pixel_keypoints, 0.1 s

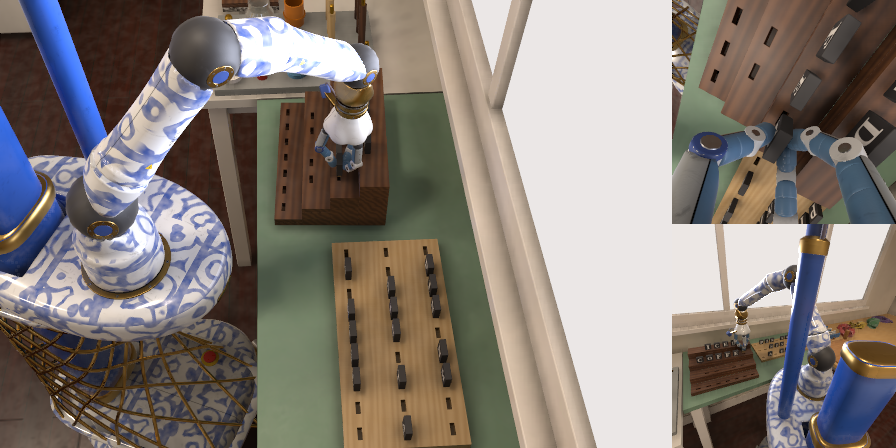R 13 -124 1412, -9 58 81, 100 5 8, 7, tips 0 -17 147, 6 6 145, -6 6 144. Base. Camera 1218, 1 -58 -81

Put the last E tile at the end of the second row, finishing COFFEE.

R512347503501409503510409503t500513494i490492493m510492493 B500500500
